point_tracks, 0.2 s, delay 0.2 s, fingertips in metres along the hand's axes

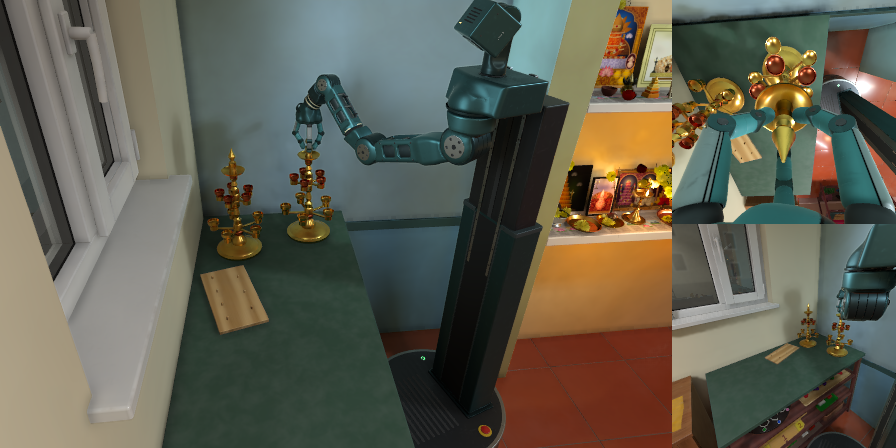R -98 -278 1729, -4 86 51, 90 25 -35, 25, tips 0 -22 152, 18 10 152, -17 10 152. Base. Camera 1019, 3 -86 -51
0: (308.0, 112.9, 1.667)
1: (302.3, 144.3, 1.736)
2: (313.3, 146.7, 1.721)
3 thumb: (0.000, -0.022, 0.152)
4 index: (0.018, 0.010, 0.152)
5 middle: (-0.017, 0.010, 0.152)
base: (0.000, 0.000, 0.000)

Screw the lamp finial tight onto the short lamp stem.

0: (308.2, 113.0, 1.668)
1: (302.2, 146.1, 1.723)
2: (314.0, 144.8, 1.737)
3 thumb: (0.000, -0.020, 0.153)
4 index: (0.015, 0.009, 0.153)
5 middle: (-0.015, 0.009, 0.153)
